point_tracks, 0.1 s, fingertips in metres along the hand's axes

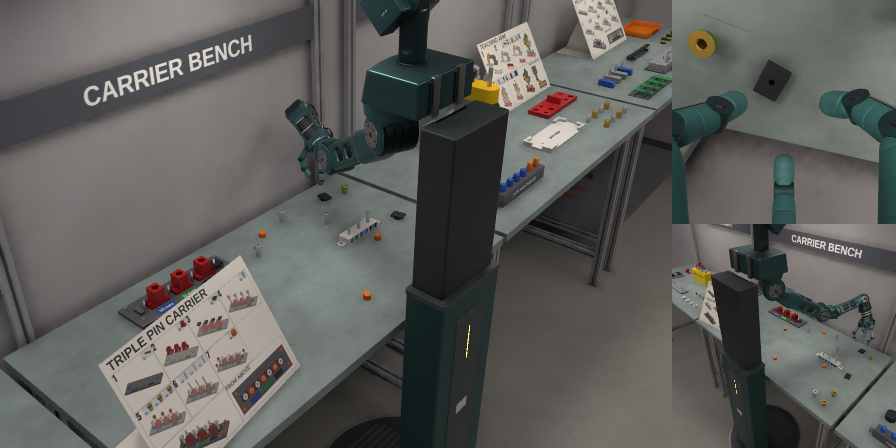R -52 -157 2338, 1 85 52, -81 31 -49, 63, tips 0 -40 153, 34 20 153, -35 20 152. Base. Camera 1174, -1 -85 -52
0: (317.9, 139.7, 2.275)
1: (329.5, 170.3, 2.358)
2: (308.0, 177.6, 2.317)
3 thumb: (0.000, -0.040, 0.153)
4 index: (0.034, 0.020, 0.153)
5 middle: (-0.035, 0.020, 0.152)
base: (0.000, 0.000, 0.000)

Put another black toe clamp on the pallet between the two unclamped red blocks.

0: (318.0, 143.9, 2.282)
1: (329.6, 174.1, 2.365)
2: (308.2, 181.5, 2.325)
3 thumb: (0.000, -0.040, 0.152)
5 middle: (-0.034, 0.020, 0.152)
